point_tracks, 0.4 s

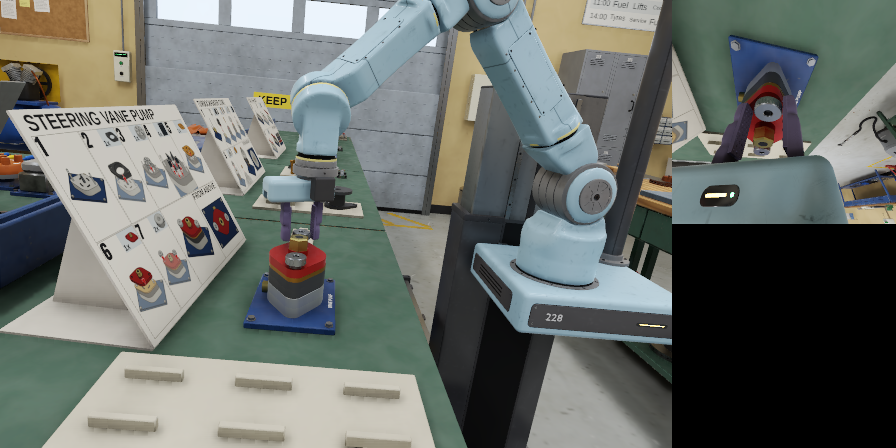R -40 12 712, -8 96 27, 91 -4 42, 37. Camera 312, 9 -96 -28
0: (315.5, 155.3, 0.679)
1: (293.3, 231.2, 0.700)
2: (326.5, 229.5, 0.724)

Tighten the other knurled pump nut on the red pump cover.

0: (309.3, 153.5, 0.688)
1: (297.3, 232.2, 0.694)
2: (309.9, 223.6, 0.747)
